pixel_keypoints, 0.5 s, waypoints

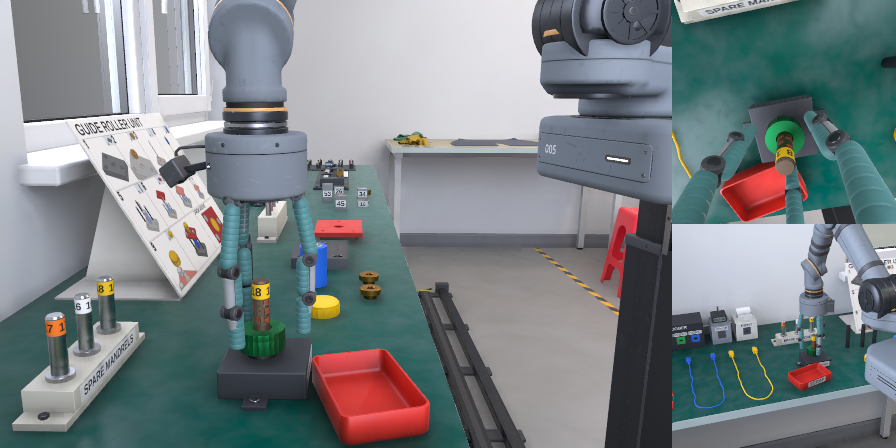R -78 103 633, 1 98 22, -51 -18 84, 70. Base. Camera 1082, 0 -98 -21

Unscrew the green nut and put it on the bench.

R424495504438674525416646484 B500500500
